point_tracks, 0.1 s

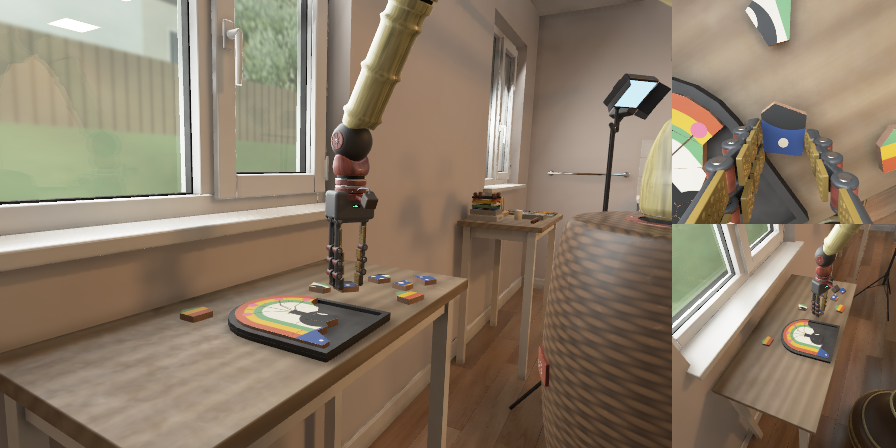R 25 110 934, -3 99 14, 88 -4 47, 39. Camera 289, 2 -99 -13
0: (348.6, 218.5, 0.917)
1: (334.3, 277.0, 0.920)
2: (359.1, 274.3, 0.948)

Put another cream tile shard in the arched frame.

0: (348.6, 214.6, 0.867)
1: (336.7, 277.1, 0.867)
2: (357.6, 273.3, 0.900)
